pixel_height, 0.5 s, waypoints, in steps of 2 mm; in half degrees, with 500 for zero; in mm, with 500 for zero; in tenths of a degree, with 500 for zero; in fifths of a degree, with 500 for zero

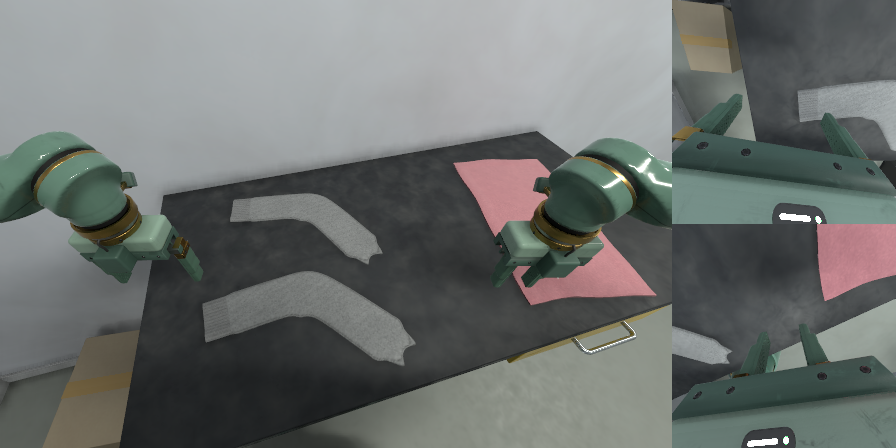R 294 413 241, 1 100 0, 100 -1 -1, 42. L -291 407 247, 0 100 1, 100 0 3, 110. Base. Head 0 49. Camera 1363, 0 75 66, 100 0 0

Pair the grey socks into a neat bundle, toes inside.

R513278475 L159273478 B499514499 E500500
